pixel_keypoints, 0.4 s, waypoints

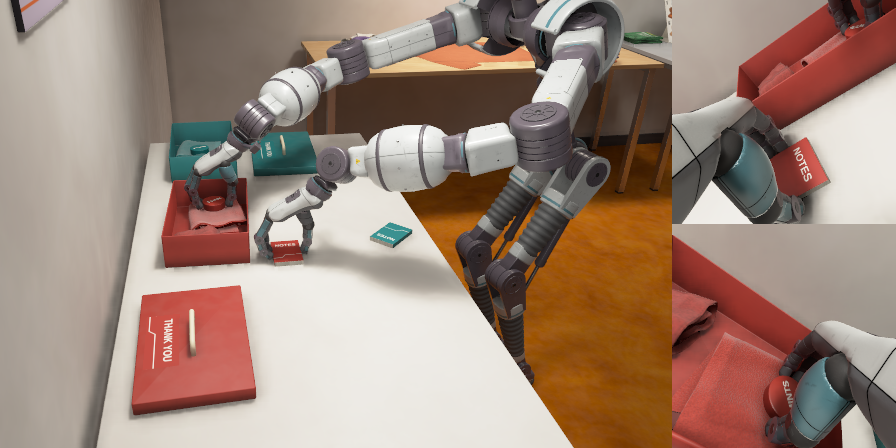R -332 -62 1691, -4 88 48, -99 3 -14, 58, tips 21 19 153, 30 97 155, 6 97 154. L -121 59 1522, -4 88 47, 98 -6 19, 65, tips 22 -16 153, 29 -101 155, 6 -101 154. Base. Camera 789, 2 -88 -47

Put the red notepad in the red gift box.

R376405500393464500362466500t500497500i500503500m500503500 L450471501464534500436537502t501485499i500508499m500505499 B500500500
